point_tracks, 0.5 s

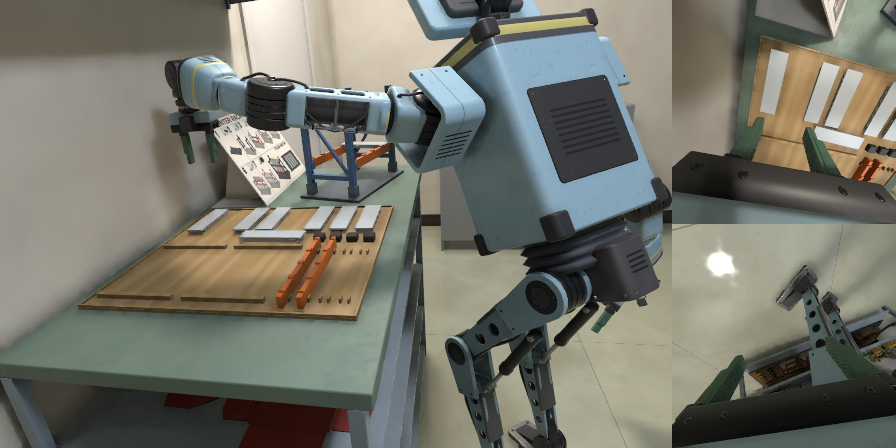R 808 310 1431, -46 86 24, -21 16 -97, 110. L -347 -171 1167, 10 93 36, 97 -2 -24, 54. Base. Camera 1271, -10 -93 -36
0: (611.4, 289.2, 1.402)
1: (582.0, 313.0, 1.494)
2: (595.9, 328.0, 1.368)
10: (191.1, 110.3, 1.123)
11: (214.3, 156.6, 1.158)
12: (188.5, 158.0, 1.176)
base: (0.000, 0.000, 0.000)

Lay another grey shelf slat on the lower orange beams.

0: (611.5, 289.4, 1.402)
1: (582.1, 313.2, 1.493)
2: (596.0, 328.3, 1.368)
10: (192.7, 138.6, 1.170)
11: (214.9, 182.3, 1.204)
12: (190.2, 183.3, 1.222)
